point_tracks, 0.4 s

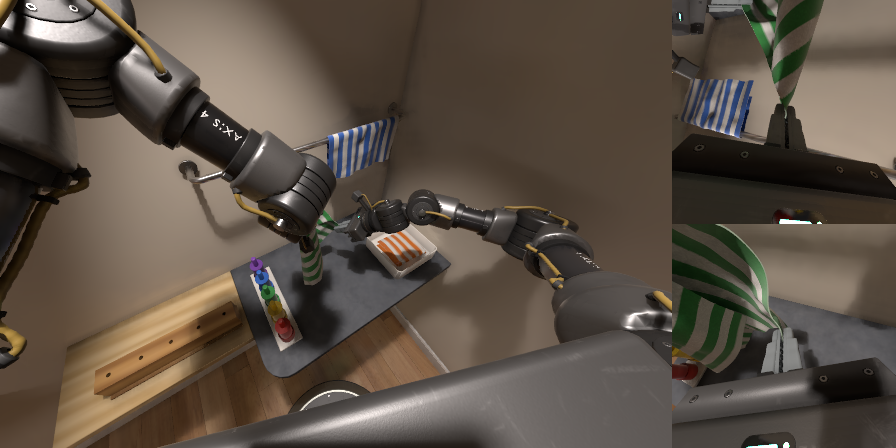R 10 13 744, -67 16 72, 45 -68 57, 2. L -89 -66 561, -6 -25 97, -100 5 -5, 2. Base. Head -11 49. Camera 772, 0 -66 -75
0: (366.0, 221.0, 0.658)
1: (336.5, 229.3, 0.738)
2: (339.5, 224.7, 0.751)
10: (293.8, 204.6, 0.445)
11: (295.1, 196.8, 0.560)
12: (303.8, 196.4, 0.561)
base: (0.000, 0.000, 0.000)
head: (-0.199, 0.851)

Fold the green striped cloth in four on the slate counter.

0: (370.4, 206.8, 0.660)
1: (342.9, 223.6, 0.737)
2: (344.4, 219.2, 0.749)
10: (291.9, 209.6, 0.450)
11: (294.7, 201.4, 0.566)
12: (302.8, 201.1, 0.567)
